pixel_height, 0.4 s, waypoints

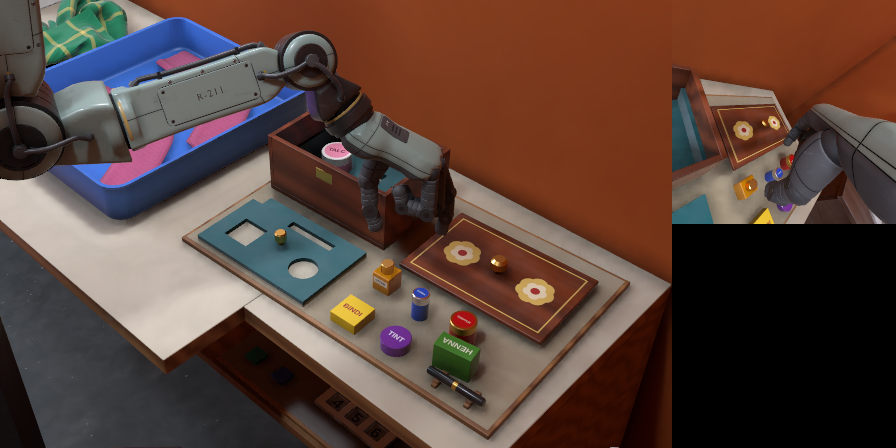R 93 760 923, 5 99 -17, 98 -7 -16, 45, tips 19 12 148, 19 100 150, 8 52 89, -13 49 79. Camera 891, 0 64 77, 100 0 0

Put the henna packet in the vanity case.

R456315098477518496501t500500500i500500500m500500500r500500500
